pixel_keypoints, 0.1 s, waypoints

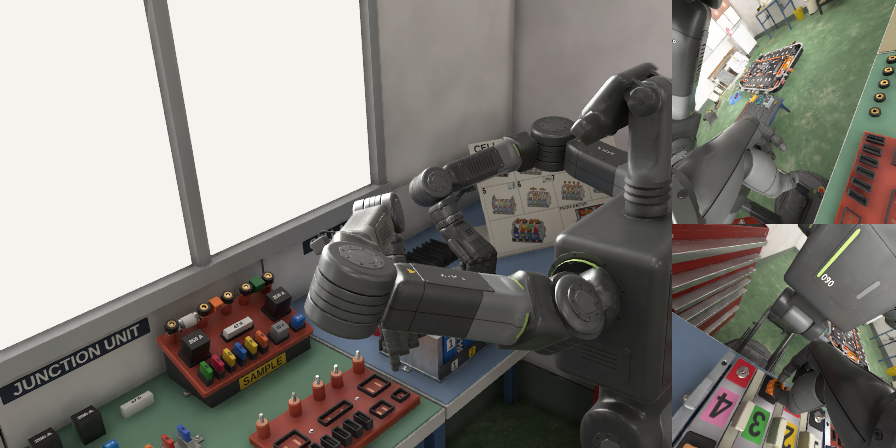R 287 123 1449, 8 90 42, 68 26 -68, 1, tips 15 35 124, 16 58 125, 6 44 74, -10 40 66, -21 39 59. L 88 209 1142, 8 91 42, -17 -40 90, 20, tips 15 -22 124, 15 -71 126, 7 -43 74, -10 -40 66, -22 -39 59. Base. Camera 1724, -8 -91 -41

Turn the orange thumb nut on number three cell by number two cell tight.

R640514502638589504641597500t500501500i500501500m500500500r500500500l500500500 L550595501550680502557705498t500500500i500500500m500500499r500500500l501500499 B500500500
